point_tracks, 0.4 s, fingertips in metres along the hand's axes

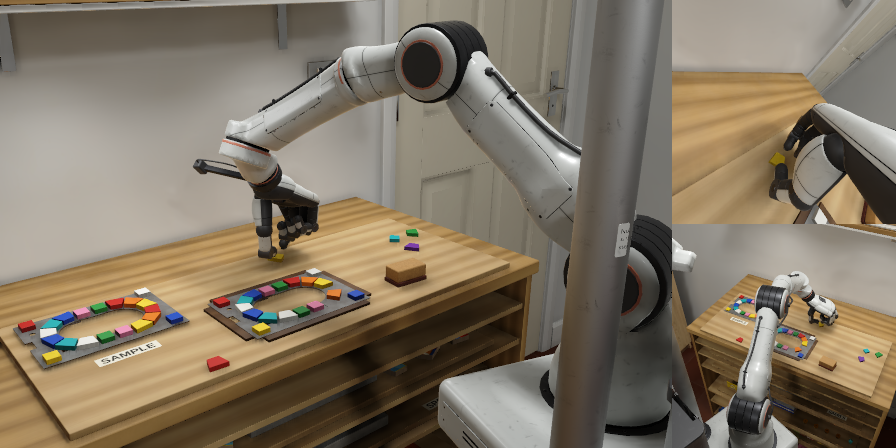R -116 61 1410, 1 94 33, 40 -31 86, 14, tips 24 41 154, 24 92 156, 9 61 105, -14 57 94, -30 55 85. Base. Camera 550, -1 -94 -33
0: (275.9, 196.4, 1.371)
1: (274.3, 255.6, 1.395)
2: (282.2, 249.8, 1.425)
3 thumb: (0.024, 0.041, 0.154)
4 index: (0.024, 0.092, 0.156)
5 middle: (0.009, 0.061, 0.105)
6 ring: (-0.014, 0.057, 0.094)
7 little: (-0.030, 0.055, 0.085)
base: (0.000, 0.000, 0.000)

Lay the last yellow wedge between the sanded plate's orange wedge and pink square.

0: (275.4, 198.7, 1.371)
1: (273.7, 257.8, 1.396)
2: (281.7, 252.0, 1.426)
4 index: (0.025, 0.092, 0.156)
5 middle: (0.009, 0.062, 0.105)
7 little: (-0.030, 0.056, 0.084)
